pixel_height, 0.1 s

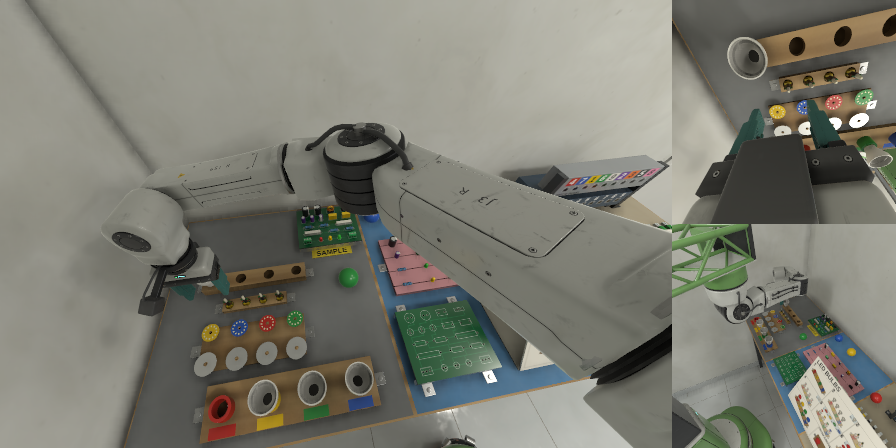R -279 494 225, 0 100 -1, 99 0 16, 63. Base. Camera 615, 0 77 64, 100 0 0

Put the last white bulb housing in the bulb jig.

R200274113501500500500
